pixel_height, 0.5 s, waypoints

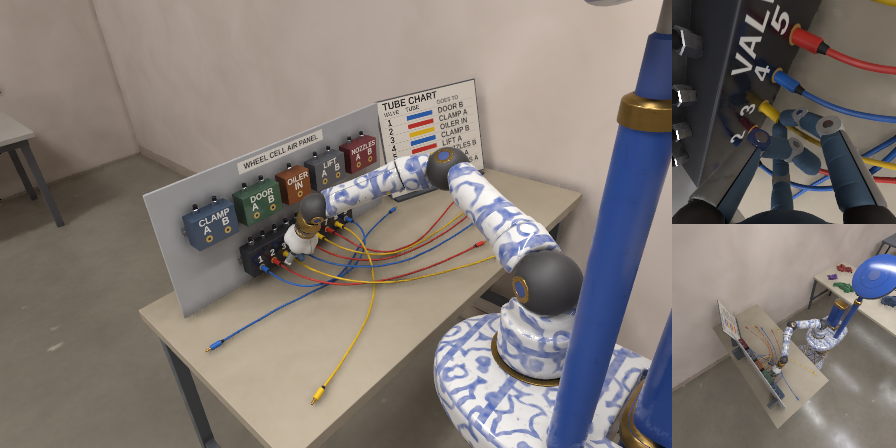R -188 747 1090, -36 83 43, 53 56 -64, 14, tips 0 28 101, 8 -2 143, -9 -1 144. Base. Camera 814, -5 51 86, 100 9 0

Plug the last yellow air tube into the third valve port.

R293256067500500500519t500500501i513510503m489510503 B500500500
